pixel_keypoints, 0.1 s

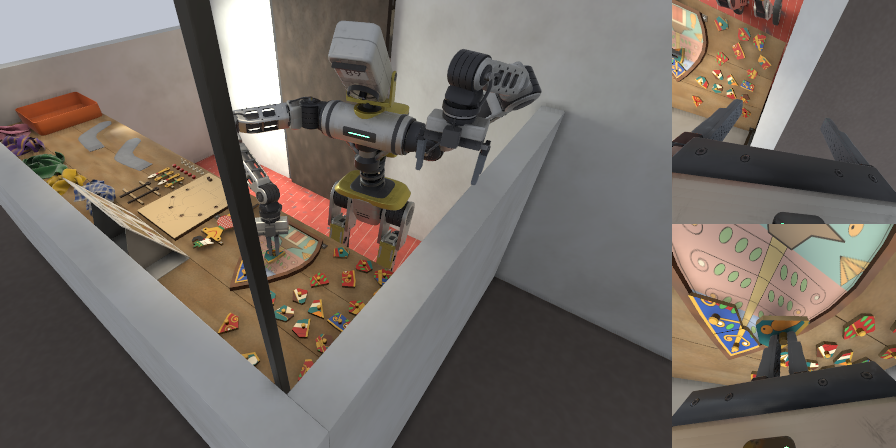R -213 95 1226, 3 92 40, 100 -6 6, 11. L 239 -115 768, 1 75 66, 87 32 -37, 110. Base. Camera 960, -1 -75 -66

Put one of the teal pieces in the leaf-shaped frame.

R448482522450529522456527524 L621341500 B500500500
